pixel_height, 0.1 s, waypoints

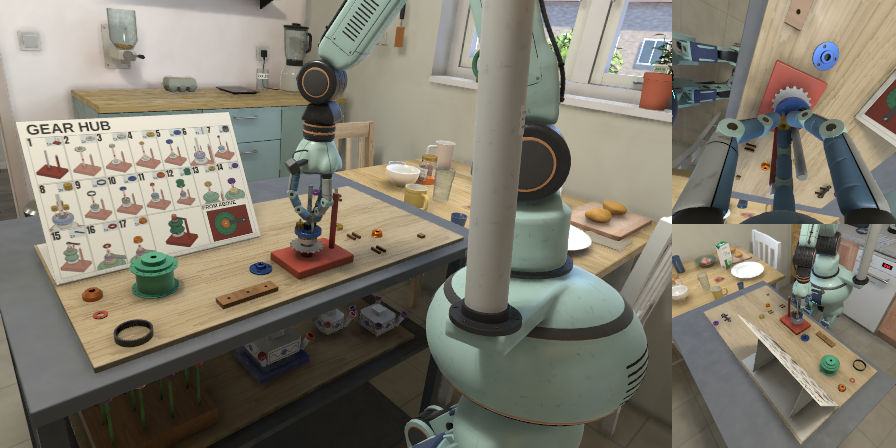R -19 333 841, -1 100 0, -55 -1 83, 9, tips 0 -13 146, 11 5 147, -11 7 146. Base. Camera 466, 3 39 92, 100 -8 0

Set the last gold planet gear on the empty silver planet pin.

R312214129500500501491t500508497i489494494m511493494 B500500500
